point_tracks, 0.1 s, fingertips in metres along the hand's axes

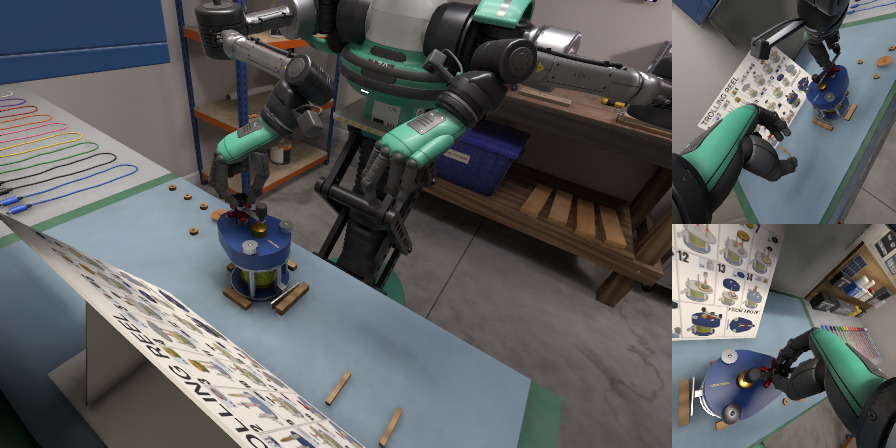R -161 -46 585, -14 79 60, -95 5 -30, 14, tips 16 33 124, 24 60 125, 6 64 125, -10 42 57, -22 42 51. L 80 -42 508, -15 79 59, 89 -15 42, 33, tips 15 -23 124, 23 -71 126, 6 -71 125, -10 -40 66, -21 -39 60. Base. Camera 525, 12 -79 -60
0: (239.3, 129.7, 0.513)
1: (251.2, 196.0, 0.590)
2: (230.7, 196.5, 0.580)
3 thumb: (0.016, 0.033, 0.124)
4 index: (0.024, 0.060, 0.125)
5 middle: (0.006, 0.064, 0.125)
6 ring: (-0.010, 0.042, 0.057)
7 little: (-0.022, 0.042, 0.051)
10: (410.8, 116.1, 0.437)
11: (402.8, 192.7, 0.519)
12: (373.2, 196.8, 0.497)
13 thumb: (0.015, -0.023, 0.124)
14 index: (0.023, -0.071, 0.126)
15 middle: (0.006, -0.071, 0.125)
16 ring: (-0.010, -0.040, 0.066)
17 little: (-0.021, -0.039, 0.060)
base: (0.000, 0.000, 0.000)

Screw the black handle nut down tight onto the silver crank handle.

0: (239.2, 129.7, 0.514)
1: (250.9, 196.1, 0.591)
2: (229.8, 195.8, 0.582)
3 thumb: (0.016, 0.032, 0.123)
4 index: (0.024, 0.062, 0.125)
5 middle: (0.006, 0.065, 0.125)
6 ring: (-0.010, 0.041, 0.057)
7 little: (-0.022, 0.041, 0.052)
10: (410.3, 115.7, 0.437)
11: (402.4, 192.3, 0.520)
12: (372.6, 196.4, 0.497)
14 index: (0.023, -0.072, 0.126)
17 little: (-0.021, -0.039, 0.059)
